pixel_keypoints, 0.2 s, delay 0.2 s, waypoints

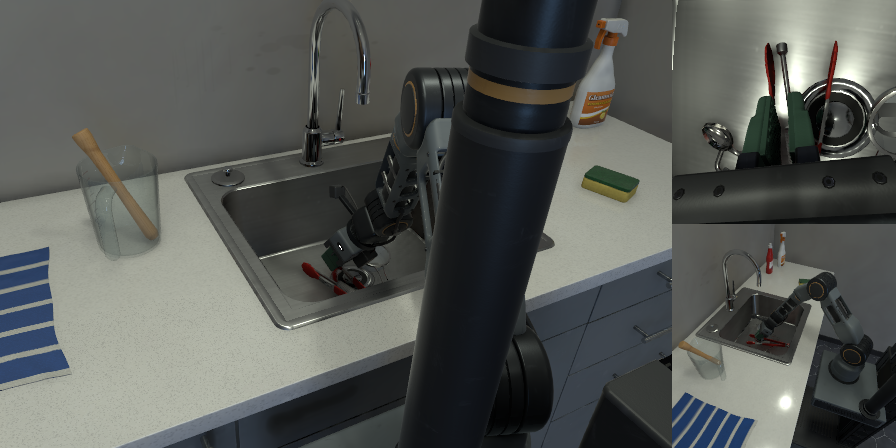R -4 68 1150, -51 48 71, 67 -31 68, 11. Camera 741, 5 -84 -54

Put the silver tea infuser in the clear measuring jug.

R529509502493555503501548500
